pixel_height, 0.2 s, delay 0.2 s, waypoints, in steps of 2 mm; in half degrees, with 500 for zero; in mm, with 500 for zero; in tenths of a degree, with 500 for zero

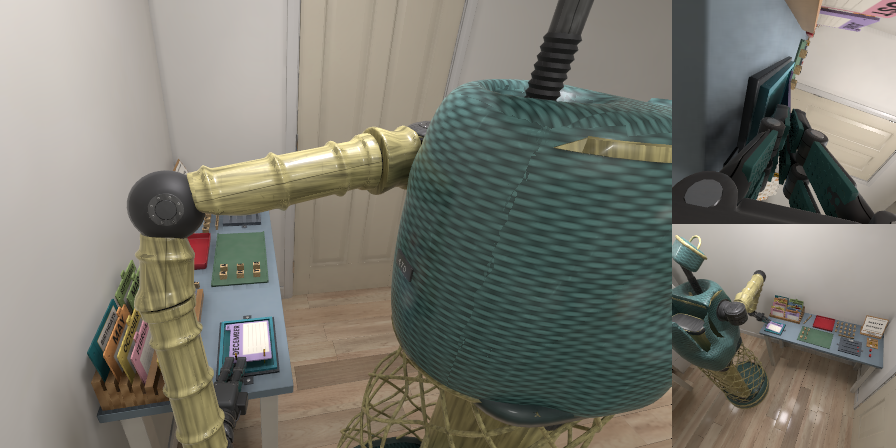R -191 757 577, -5 13 99, -3 -99 13, 3. Base. Camera 1596, 4 50 87, 100 -8 0

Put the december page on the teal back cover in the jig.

R234364420500500500506 B500500500
